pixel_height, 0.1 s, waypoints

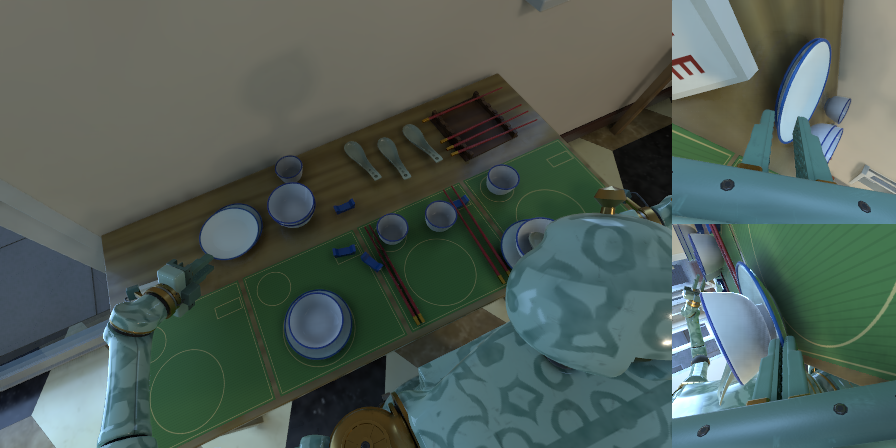R 461 758 298, -88 46 -12, 45 89 6, 1. L -366 730 271, 29 58 76, 22 -82 54, 20. Base. Camera 784, -8 89 44, 100 9 0

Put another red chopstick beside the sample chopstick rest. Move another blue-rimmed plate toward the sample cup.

R565247025500497502499 L206263054500500500500 B500500500
